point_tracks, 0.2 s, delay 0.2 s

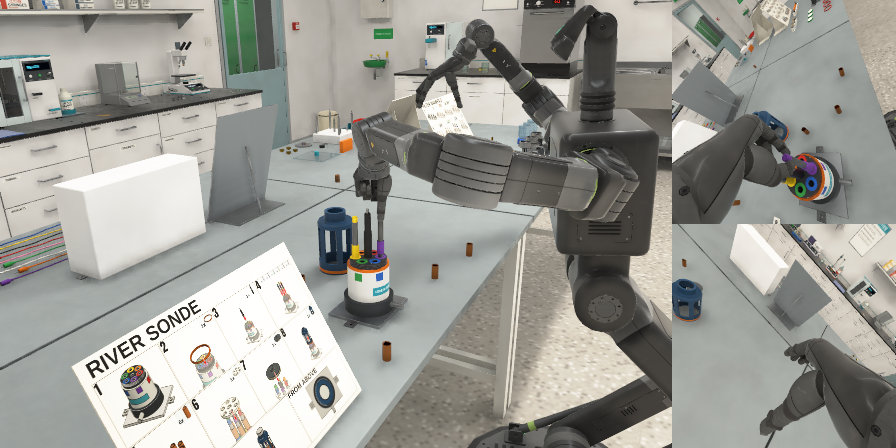R 308 -355 1636, 3 94 34, -96 -7 28, 96, tips 15 -12 123, 21 106 124, 4 106 125, -13 107 122, -28 104 102. L 97 -23 1201, 3 94 35, -2 35 -94, 1, tips 15 -35 124, 16 -57 126, 7 -45 65, -10 -42 58, -22 -41 52. Base. Camera 626, -3 -94 -34
0: (439.8, 61.3, 1.595)
1: (458.5, 103.5, 1.620)
2: (419.0, 103.2, 1.652)
3: (0.015, -0.012, 0.123)
4: (0.021, 0.106, 0.124)
5: (0.004, 0.106, 0.125)
6: (-0.013, 0.107, 0.122)
7: (-0.028, 0.104, 0.102)
10: (379.1, 158.8, 1.160)
11: (379.6, 214.2, 1.191)
12: (379.1, 211.0, 1.211)
13: (0.015, -0.035, 0.124)
14: (0.016, -0.057, 0.126)
15: (0.007, -0.045, 0.065)
16: (-0.010, -0.042, 0.058)
17: (-0.022, -0.041, 0.052)
base: (0.000, 0.000, 0.000)

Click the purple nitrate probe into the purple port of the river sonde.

0: (439.9, 61.3, 1.594)
1: (458.6, 103.4, 1.620)
2: (419.1, 103.2, 1.652)
10: (378.9, 165.7, 1.163)
11: (379.4, 220.7, 1.195)
12: (378.9, 217.6, 1.214)
13: (0.018, -0.059, 0.115)
14: (0.020, -0.033, 0.115)
15: (0.007, -0.045, 0.063)
16: (-0.010, -0.043, 0.056)
17: (-0.022, -0.042, 0.051)
